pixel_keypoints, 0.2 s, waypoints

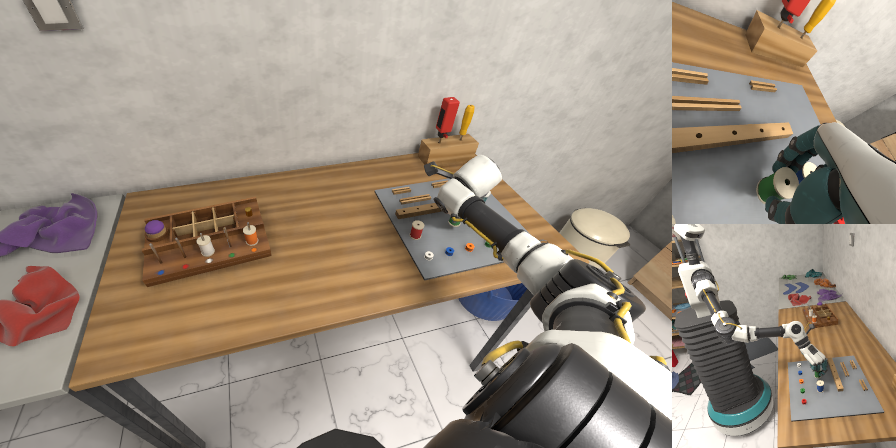R 331 -28 876, -1 71 70, 48 -61 63, 24, tips 15 26 124, 23 65 126, 6 65 125, -10 40 61, -21 39 55. Base. Head -37 43. Camera 1452, 2 -71 -70

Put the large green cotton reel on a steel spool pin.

R622419472607479480609470471t501509498i500496499m500495498r500501497l500500499 B500500500 E501500
